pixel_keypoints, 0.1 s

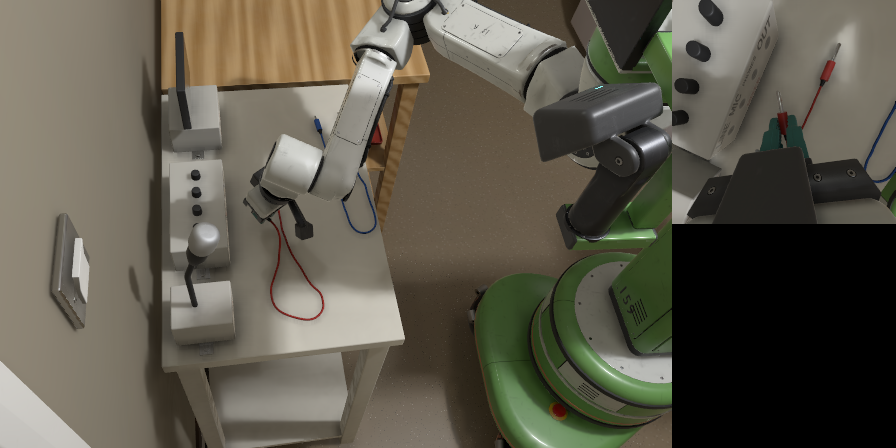R -133 -22 1161, -29 31 90, 71 -56 42, 12. Base. Camera 1024, 7 -54 -84

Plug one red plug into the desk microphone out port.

R452480479430524478436511475 B500500500
